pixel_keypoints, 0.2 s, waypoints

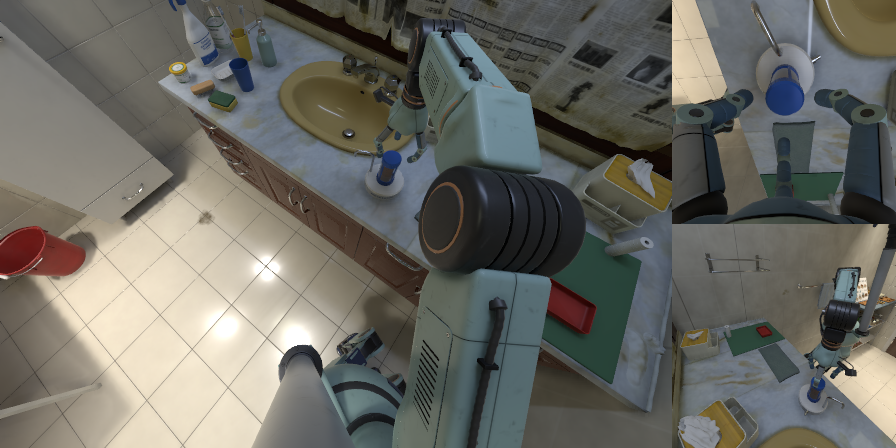R 166 -207 617, -1 39 92, 95 -29 13, 78, tips 0 -47 147, 41 23 147, -41 23 147. Camera 671, 0 -38 -92

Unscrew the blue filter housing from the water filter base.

R571339525543397522572385520t500503500i495498499m505498500
